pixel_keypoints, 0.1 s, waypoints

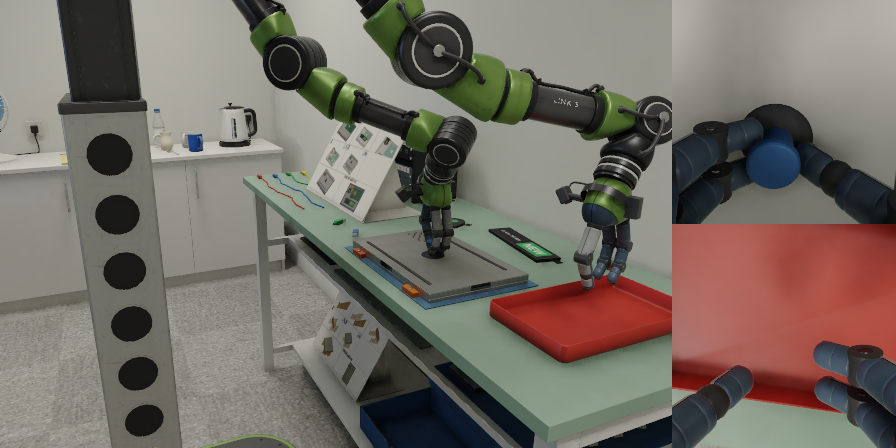R 404 80 842, 1 95 30, 79 -19 59, 35, tips 0 -27 146, 12 25 147, -12 25 147. L 202 43 1137, 1 96 29, -23 -28 93, 15, tips 0 13 142, 12 -21 146, -12 -18 145. Base. Camera 423, -1 -96 -30

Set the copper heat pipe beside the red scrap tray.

R769464499748583499768569501t500500500i500500500m500500500 L597446498592524500599534495t500500500i500498500m500499500 B499500500
